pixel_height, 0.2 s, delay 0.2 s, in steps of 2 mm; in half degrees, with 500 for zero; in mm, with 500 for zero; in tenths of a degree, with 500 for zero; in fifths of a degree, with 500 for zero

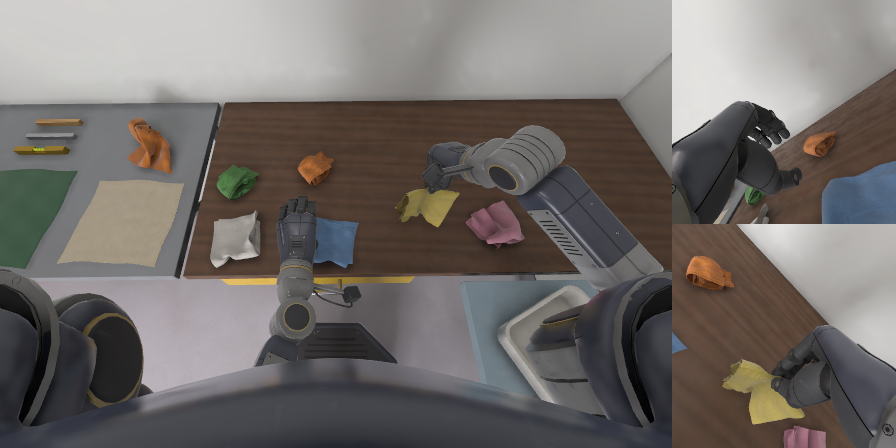R 206 492 340, 0 100 -1, -20 1 98, 0, tips 17 37 124, 21 50 125, 5 46 125, -12 47 122, -28 49 109. L -59 543 284, 0 70 71, 0 71 -70, 42, tips 15 -18 124, 21 -76 125, 4 -75 125, -12 -76 122, -27 -78 109. Base. Head 0 63. Camera 1463, 0 89 45, 100 0 0

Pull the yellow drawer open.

R432185487501500500501t504537480i497477488m499490494r500500500l500501500 L309220461501500500501t500500500i500499500m500500500l500500501 B414500500 E500500
